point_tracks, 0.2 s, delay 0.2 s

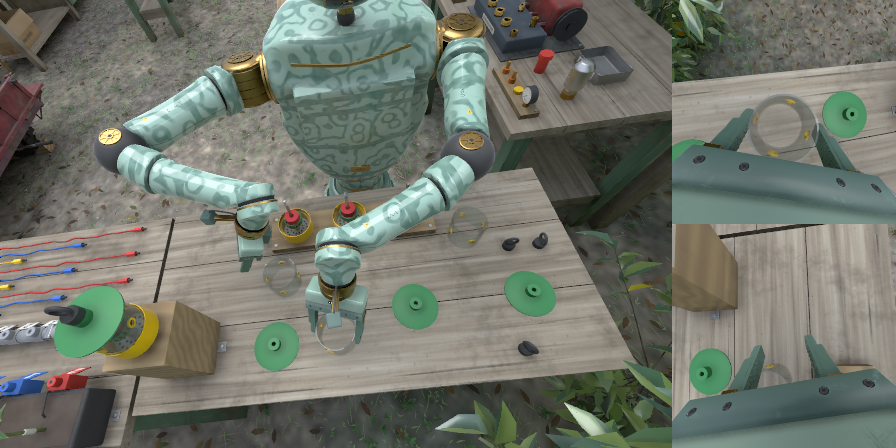R -223 77 741, -34 57 75, -25 -82 52, 57. L 0 221 634, -2 84 54, -96 -17 24, 83. Base. Camera 1581, -12 -50 -86
0: (249.3, 226.9, 0.652)
1: (244.2, 269.0, 0.721)
2: (241.3, 241.4, 0.761)
10: (336.1, 287.6, 0.569)
11: (311.7, 323.6, 0.646)
12: (359.2, 336.2, 0.622)
base: (0.000, 0.000, 0.000)

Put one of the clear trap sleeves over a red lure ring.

0: (249.4, 226.8, 0.652)
1: (244.3, 268.9, 0.721)
2: (241.4, 241.3, 0.761)
10: (338.9, 253.0, 0.562)
11: (314.6, 293.5, 0.639)
12: (361.4, 304.8, 0.615)
